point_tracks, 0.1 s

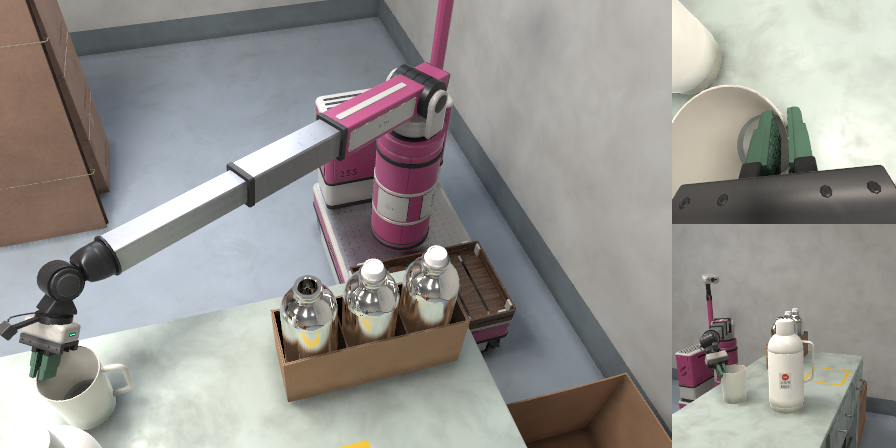R -578 291 1158, -20 98 3, -95 -21 24, 11. Camera 1997, 0 -67 -74
0: (54.0, 310.9, 1.154)
1: (49.1, 372.1, 1.154)
2: (36.0, 368.0, 1.161)

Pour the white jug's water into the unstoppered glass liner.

0: (53.2, 307.2, 1.147)
1: (45.7, 368.0, 1.149)
2: (37.3, 365.3, 1.153)
